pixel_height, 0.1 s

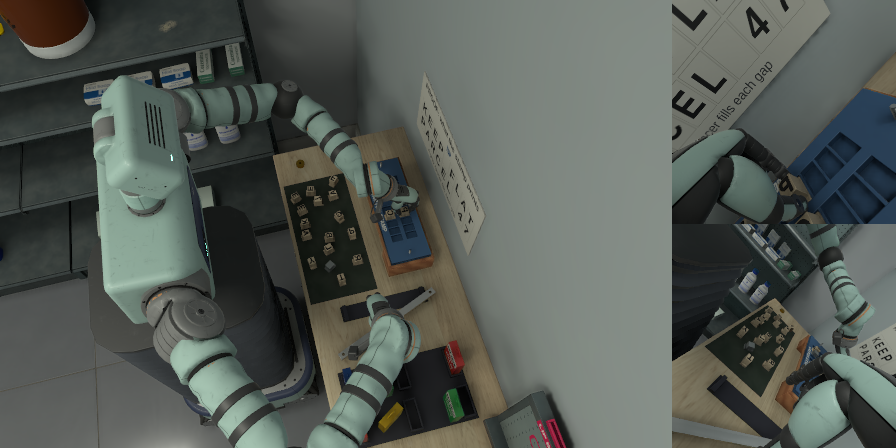R 36 1143 355, 0 100 0, -16 0 99, 60, tips 13 -11 103, 13 88 104, 5 36 63. L 124 1243 669, 0 100 0, -97 0 -24, 7, tips 13 -25 105, 13 -52 106, 6 -38 53. Base. Camera 1321, -4 89 45, 100 4 0

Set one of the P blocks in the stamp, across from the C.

R374317178500500500501t500500500i501501500m500500500 L404210079500500500501t500501500i500499500m500501501 B500500500
